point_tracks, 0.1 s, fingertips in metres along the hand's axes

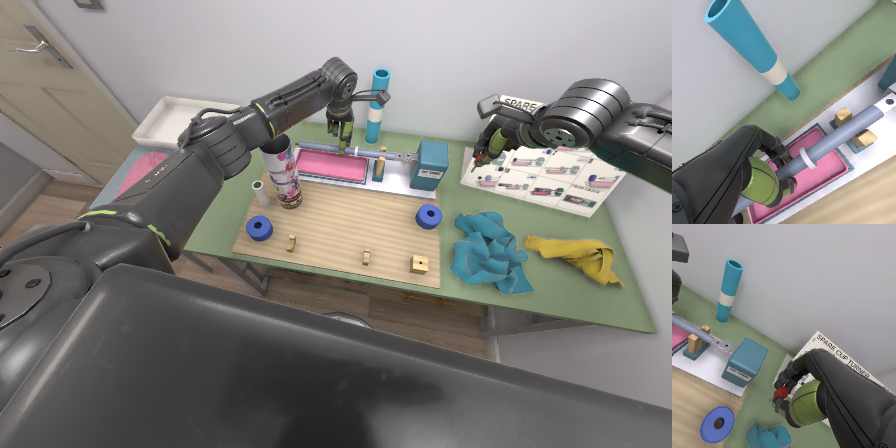R 318 -145 536, -5 45 89, 26 -85 45, 8, tips 15 36 124, 23 59 125, 6 60 124, -10 43 56, -22 41 51. L 21 -222 725, -8 75 65, -17 63 -76, 14, tips 15 -30 124, 24 -59 125, 6 -60 125, -10 -43 56, -22 -42 51. Base. Head 14 62. Camera 1399, 0 -47 -88
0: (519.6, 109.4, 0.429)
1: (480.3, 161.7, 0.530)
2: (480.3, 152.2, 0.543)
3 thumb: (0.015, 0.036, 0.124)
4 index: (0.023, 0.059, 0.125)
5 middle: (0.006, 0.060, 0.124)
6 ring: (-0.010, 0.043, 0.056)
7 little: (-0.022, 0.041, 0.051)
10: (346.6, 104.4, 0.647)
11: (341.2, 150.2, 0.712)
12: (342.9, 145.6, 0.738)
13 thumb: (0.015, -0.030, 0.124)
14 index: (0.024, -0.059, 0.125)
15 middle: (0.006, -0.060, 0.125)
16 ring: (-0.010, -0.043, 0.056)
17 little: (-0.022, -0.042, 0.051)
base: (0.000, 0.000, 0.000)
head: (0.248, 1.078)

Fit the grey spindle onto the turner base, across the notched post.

0: (519.6, 109.4, 0.430)
1: (480.4, 160.3, 0.532)
2: (480.4, 153.6, 0.541)
3 thumb: (0.015, 0.047, 0.120)
4 index: (0.022, 0.053, 0.123)
5 middle: (0.006, 0.053, 0.122)
6 ring: (-0.010, 0.043, 0.055)
7 little: (-0.021, 0.041, 0.051)
10: (347.4, 103.9, 0.651)
11: (341.8, 149.0, 0.717)
12: (342.8, 146.4, 0.733)
13 thumb: (0.016, -0.052, 0.117)
14 index: (0.022, -0.048, 0.121)
15 middle: (0.006, -0.049, 0.121)
16 ring: (-0.010, -0.044, 0.055)
17 little: (-0.021, -0.042, 0.051)
head: (0.248, 1.076)
